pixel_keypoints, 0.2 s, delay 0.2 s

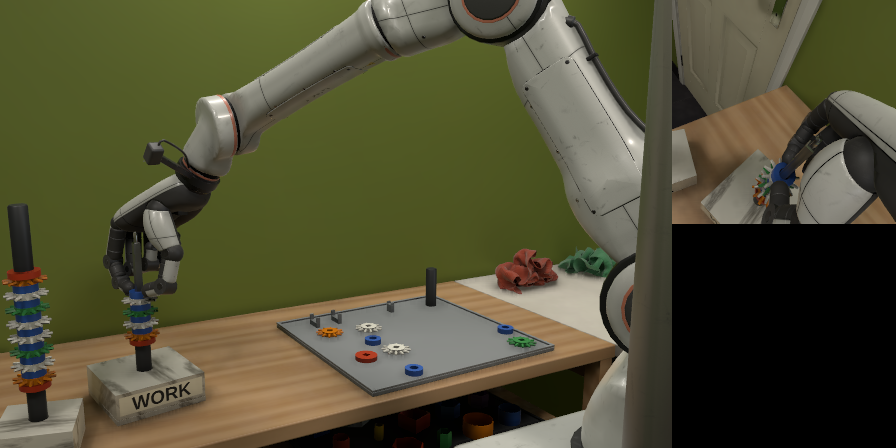R -292 109 992, -8 100 0, -82 -6 57, 13, tips 25 41 155, 25 87 157, 9 63 94, -14 60 83, -30 58 75. Base. Camera 448, -1 -98 -19

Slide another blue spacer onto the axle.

R311483501313605500297600502t500499500i500501500m500500500r500500500l500500501 B500500500
